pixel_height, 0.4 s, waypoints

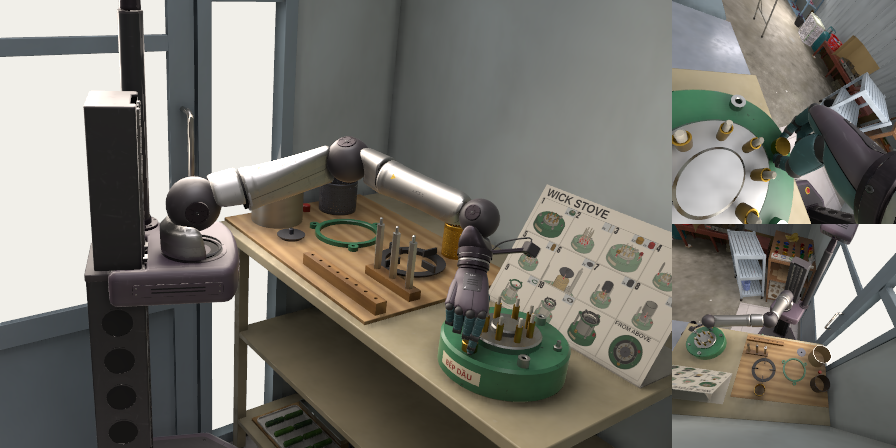R 296 691 1178, 0 100 0, -21 0 -98, 13, tips 13 26 124, 15 64 125, 6 45 63, -10 43 56, -22 42 51. Base. Camera 776, 2 37 93, 100 -6 0

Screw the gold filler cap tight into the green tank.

R471341086500483500507t500495500i500506500m500500500r500500500l501499500 B500499500
